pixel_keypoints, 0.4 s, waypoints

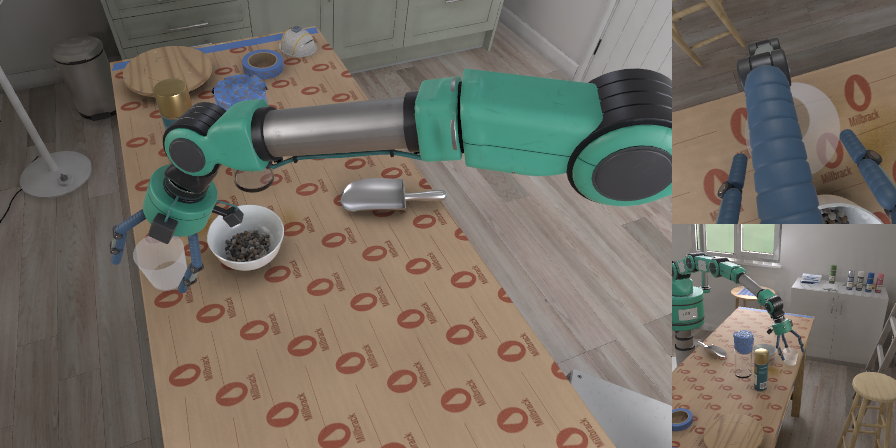R -314 65 856, -45 61 66, -68 -71 19, 121. Camera 748, 1 -65 -76

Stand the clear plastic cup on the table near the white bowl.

R341480484351590484301500486
